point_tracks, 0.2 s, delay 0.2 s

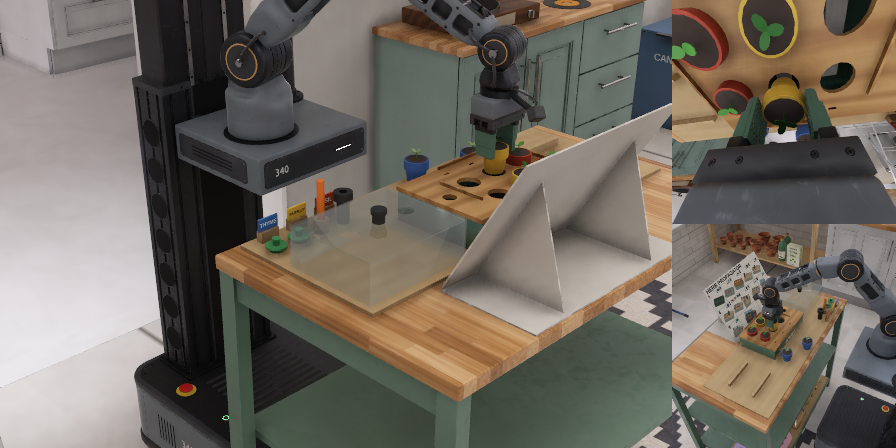R 295 -143 1918, 1 90 44, -73 30 -62, 48. Camera 833, -1 -90 -43
0: (498.6, 83.4, 1.866)
1: (506.1, 140.8, 1.939)
2: (482.7, 150.4, 1.897)

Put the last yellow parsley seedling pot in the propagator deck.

0: (498.1, 95.5, 1.876)
1: (504.0, 152.9, 1.946)
2: (484.0, 161.3, 1.910)
